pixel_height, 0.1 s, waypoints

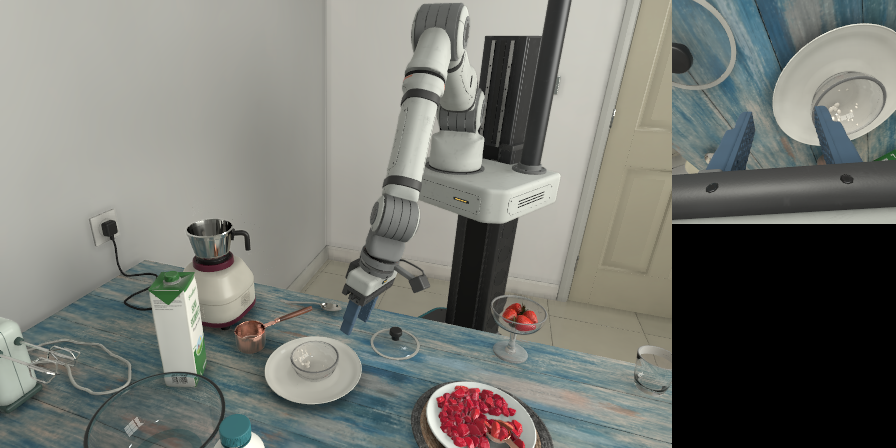R 41 496 698, -27 96 4, -56 -12 -82, 53. Camera 586, 0 39 92, 100 -1 0

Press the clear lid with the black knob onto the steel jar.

R378313088495502475502
